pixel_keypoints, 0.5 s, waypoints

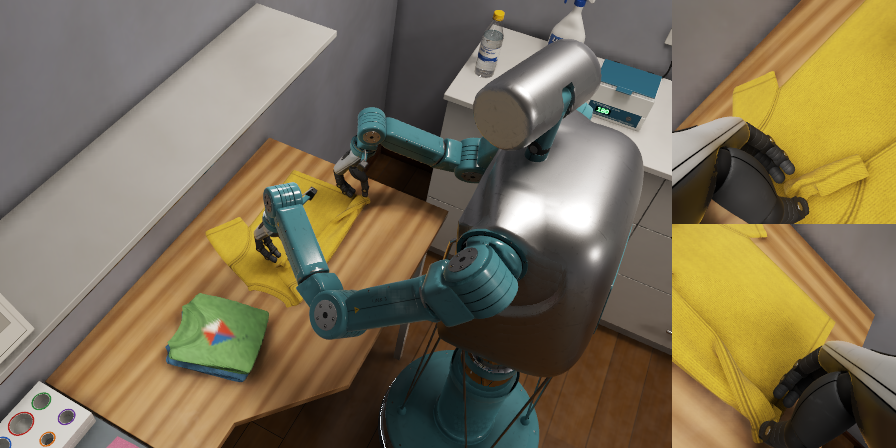R 55 -83 1679, 33 74 58, -82 -8 57, 28, tips 15 25 124, 21 68 125, 4 68 125. L -127 75 1536, 32 74 58, 82 9 -57, 28, tips 15 -25 124, 21 -68 125, 4 -69 125. Base. Camera 1272, 4 -64 -76

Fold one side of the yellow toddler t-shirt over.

R503363468511421486493409479t500500500i500500500m500500500 L429461462441520482422507474t500500500i500500500m500500500 B500500500
